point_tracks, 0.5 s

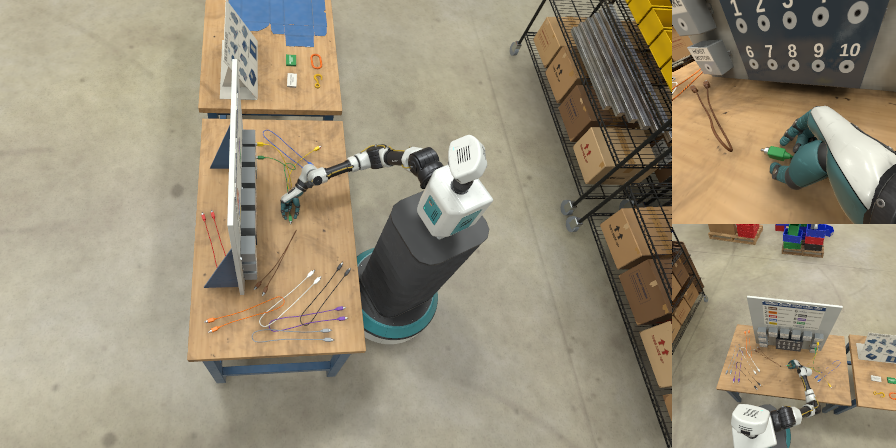R -211 -34 2197, 2 94 33, -98 8 -17, 16, tips 15 25 124, 15 69 126, 6 43 74, -10 40 66, -22 39 59. Base. Camera 1968, 12 -45 -88
0: (287.9, 190.5, 2.157)
1: (293.2, 215.3, 2.200)
2: (285.4, 215.9, 2.194)
3: (0.015, 0.025, 0.124)
4: (0.015, 0.069, 0.126)
5: (0.006, 0.043, 0.074)
6: (-0.010, 0.040, 0.066)
7: (-0.022, 0.039, 0.059)
base: (0.000, 0.000, 0.000)

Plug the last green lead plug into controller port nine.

0: (288.0, 190.8, 2.157)
1: (292.0, 215.6, 2.199)
2: (286.6, 216.0, 2.195)
3: (0.015, 0.032, 0.124)
4: (0.015, 0.059, 0.126)
7: (-0.021, 0.039, 0.060)
